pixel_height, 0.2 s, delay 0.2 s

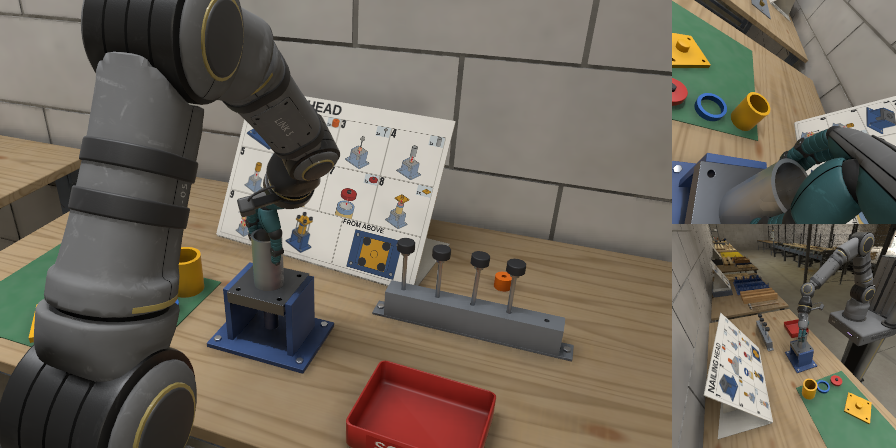R -96 447 764, 0 100 0, -49 0 87, 40, tips 12 12 105, 20 64 106, 5 63 105. Base. Camera 605, 0 47 88, 100 0 0

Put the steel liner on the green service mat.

R266244163500500500482t502523495i499487497m500488497
